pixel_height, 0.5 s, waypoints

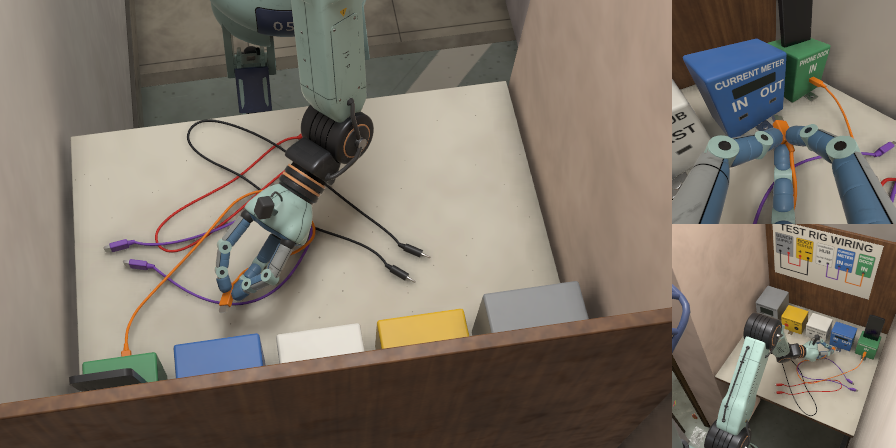R -144 1257 533, -55 39 -74, -61 41 67, 6, tips 0 -10 146, 11 5 147, -10 5 147. Base. Camera 1328, -1 90 45, 100 1 0

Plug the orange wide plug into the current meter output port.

R208307055516473552494t500504498i492497496m508497496 B500500500
